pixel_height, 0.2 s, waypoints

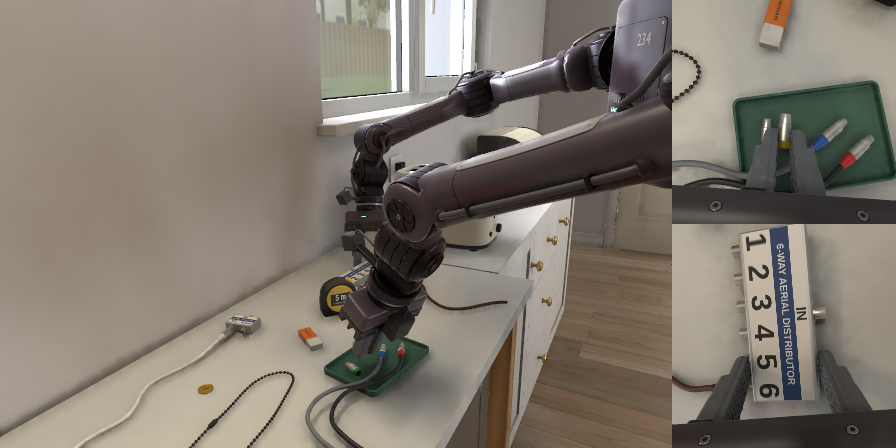R 56 394 991, -6 94 -33, -78 17 60, 56. L 24 377 616, -27 88 39, 82 0 58, 10. Base. Camera 422, -1 29 96, 100 5 0

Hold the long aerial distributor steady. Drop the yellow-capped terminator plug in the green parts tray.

R369265024501500498490 L363348041500500500490 B500500500
